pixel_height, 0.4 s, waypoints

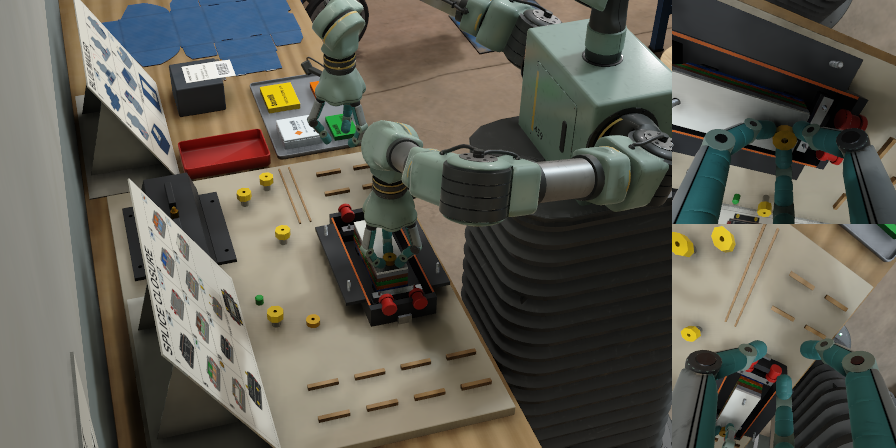R -17 1121 1677, 0 100 0, 97 0 26, 40, tips 0 -28 146, 24 14 147, -24 14 146. L 65 1195 1396, 0 100 -1, 90 0 -44, 20, tips 0 19 146, 16 -9 146, -14 -9 146. Base. Camera 1291, -2 62 78, 100 2 0

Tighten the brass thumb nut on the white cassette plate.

R341134170500501500501t500500501i500500500m500500500 L388256097500500500505t500503500i503498500m497498500 B500501500
